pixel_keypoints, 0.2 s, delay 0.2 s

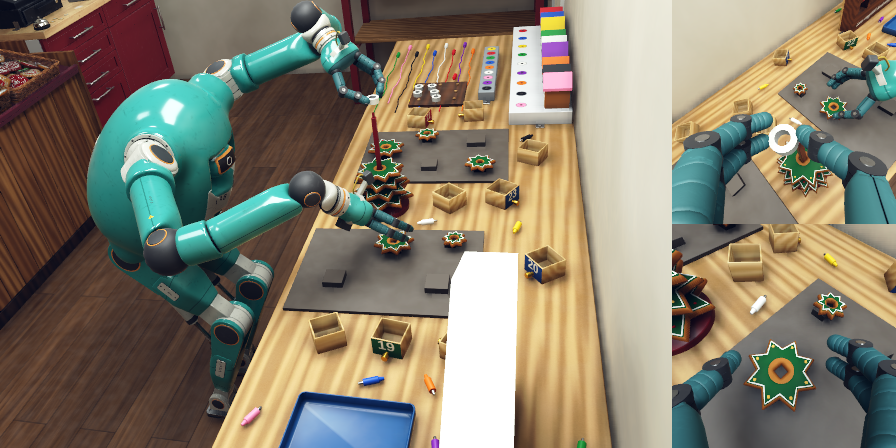R 119 2 1390, 75 29 60, 51 33 -80, 79, tips 0 -49 145, 12 47 146, -12 48 146. L 78 -288 1439, 62 77 -14, -78 57 -26, 22, tips 0 20 146, 12 -18 147, -12 -20 147. Base. Camera 866, -14 -82 -56

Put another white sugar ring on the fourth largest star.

R514474500542490498567510502t500500500i500501500m500500501 L499256496526322497538309495t500498499i500500500m500501500 B500500500
